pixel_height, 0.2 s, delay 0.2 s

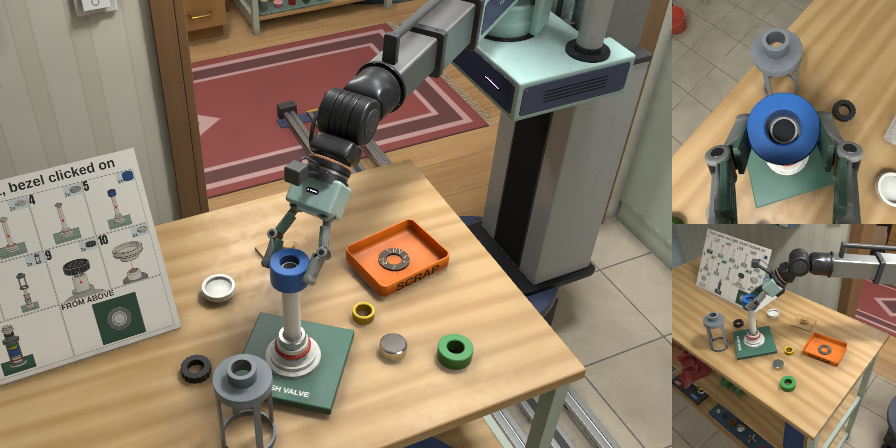R -56 807 824, -35 67 -65, -88 0 47, 53. Camera 1021, 1 66 75, 100 -1 0

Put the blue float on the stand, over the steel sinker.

R291311122500500500492
